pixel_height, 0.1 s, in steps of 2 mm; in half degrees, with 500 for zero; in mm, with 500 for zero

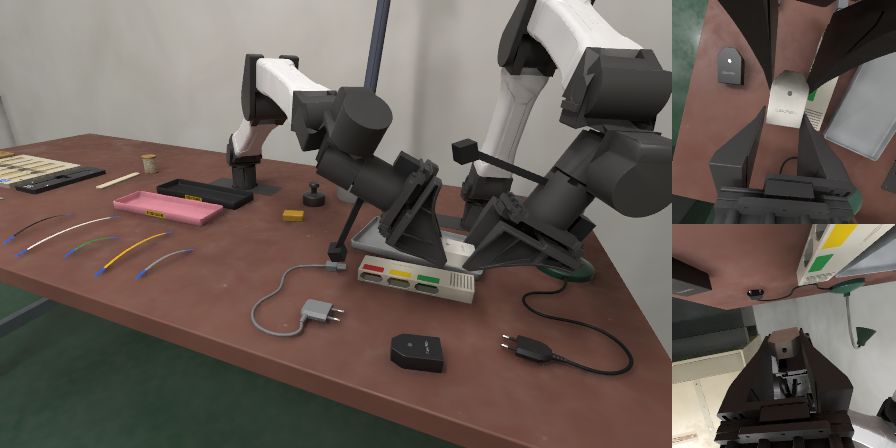R 145 238 438, 89 42 -18, 19 1 98, 39. L 186 234 429, -40 91 7, 21 2 98, 46. Camera 1135, 2 42 91, 100 -4 0

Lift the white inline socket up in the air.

R435251449500500500490 L468253451500500500508
